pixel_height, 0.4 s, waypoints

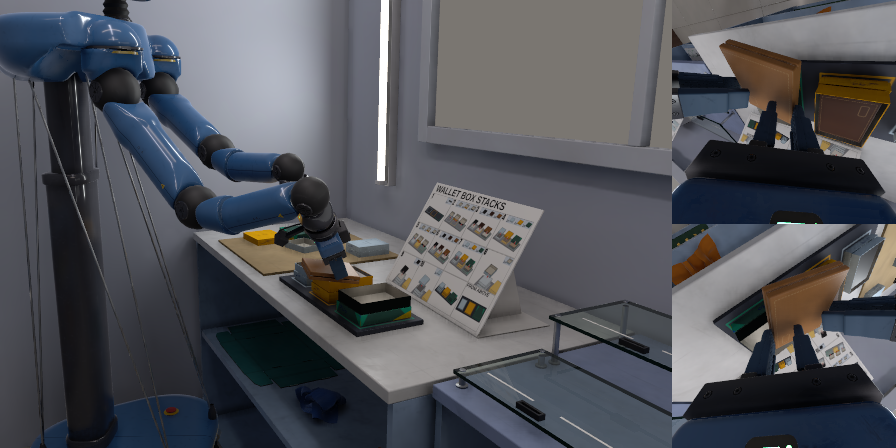R 7 380 1308, 24 79 56, -30 -48 82, 28. L -13 374 1391, 43 84 -33, -7 40 91, 23. Base. Camera 513, 0 21 98, 100 -1 0

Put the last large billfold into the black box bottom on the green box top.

R336266132502499500498 L328253141498500499498 B502481518
